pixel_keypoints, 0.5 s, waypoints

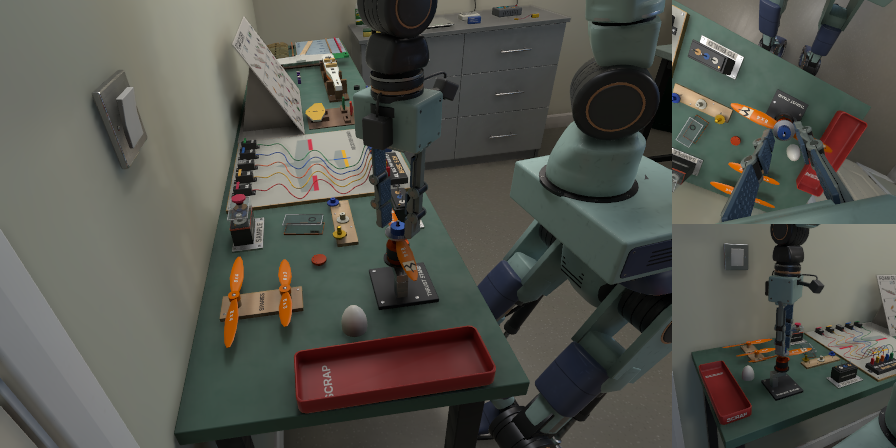R 89 -10 628, 9 82 57, 74 33 -59, 37. Camera 494, -8 -82 -57

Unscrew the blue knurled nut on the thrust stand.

R560374502555486485566492519
